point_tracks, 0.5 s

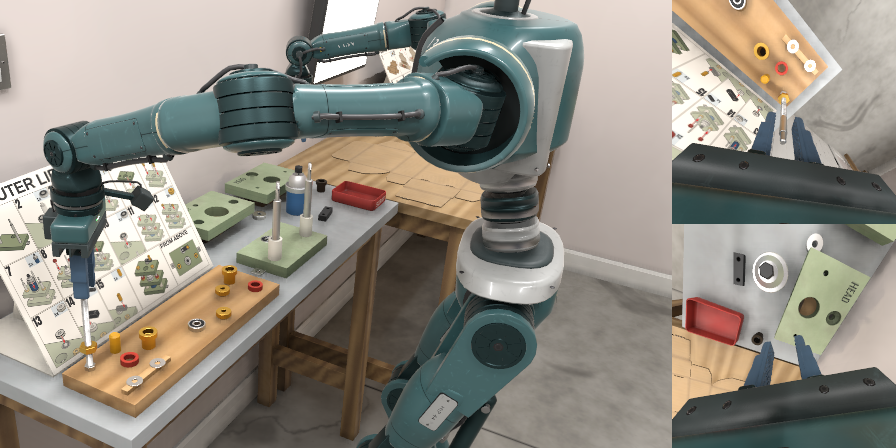R -100 -215 1732, -7 90 43, -99 0 -16, 30. L -362 87 1017, -9 90 43, 7 43 -90, 24. Base. Camera 687, 7 -90 -43
0: (296.5, 87.1, 1.681)
1: (304.4, 135.4, 1.736)
2: (284.1, 135.0, 1.728)
10: (77.9, 207.4, 0.966)
11: (79.5, 291.2, 0.998)
12: (87.2, 275.6, 1.037)
base: (0.000, 0.000, 0.000)

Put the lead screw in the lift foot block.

10: (77.9, 207.4, 0.967)
11: (81.6, 286.8, 1.008)
12: (85.1, 279.7, 1.027)
